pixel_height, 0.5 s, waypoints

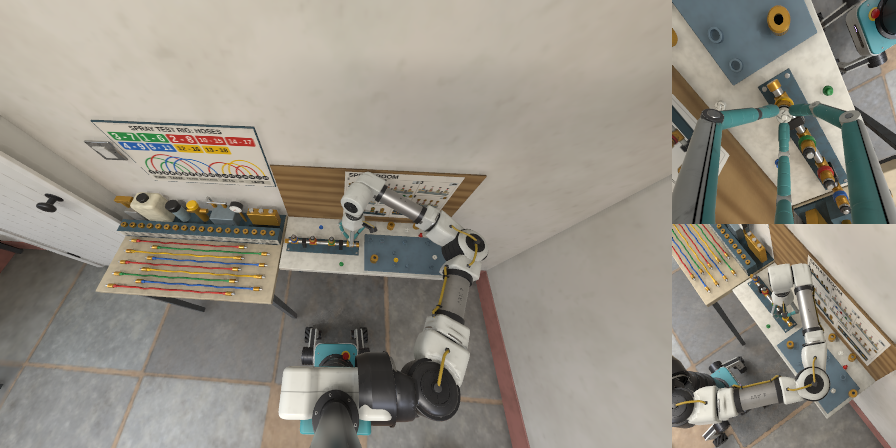R 60 885 406, 0 100 0, -90 0 -44, 16, tips 0 -14 199, 12 7 199, -14 8 200. Base. Camera 979, 0 88 47, 100 0 0

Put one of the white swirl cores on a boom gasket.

R350238092500500500507t500496500i502501500m496502500 B500500500
